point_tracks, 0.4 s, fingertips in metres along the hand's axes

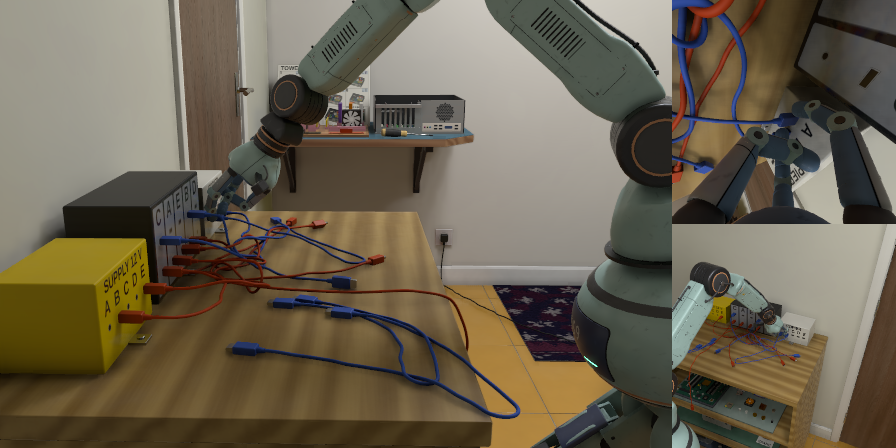R -204 -19 1165, -57 75 34, -78 -62 5, 32, tips 0 28 103, 22 6 148, -19 8 148. Base. Camera 1160, -1 -96 -26
0: (257.1, 160.5, 1.124)
1: (232.8, 221.3, 1.164)
2: (210.7, 203.4, 1.167)
3 thumb: (0.000, 0.028, 0.103)
4 index: (0.022, 0.006, 0.148)
5 middle: (-0.019, 0.008, 0.148)
base: (0.000, 0.000, 0.000)

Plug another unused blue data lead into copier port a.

0: (256.8, 160.6, 1.125)
1: (231.7, 220.6, 1.165)
2: (211.3, 204.1, 1.168)
3 thumb: (0.000, 0.028, 0.102)
4 index: (0.020, 0.006, 0.148)
5 middle: (-0.016, 0.005, 0.150)
